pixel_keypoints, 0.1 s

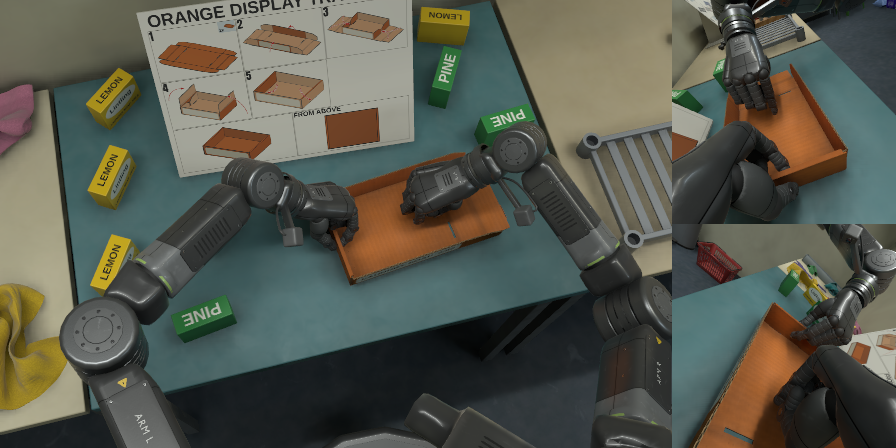R 144 -10 1237, -20 38 90, -94 17 -28, 0, tips 21 44 80, 17 51 125, 6 44 75, -10 41 66, -23 39 60. L 5 29 1212, 13 61 79, -91 39 -15, 0, tips 16 -35 123, 19 -50 121, 7 -45 63, -11 -44 55, -22 -42 51. Base. Camera 1939, 1 -37 -93

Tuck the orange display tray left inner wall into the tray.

R603456516587499514576502514t500500500i499508501m500500500r500500500l500500500 L491465520496537517506530517t501482494i500506497m500500501r500501501l500500500 B500500500
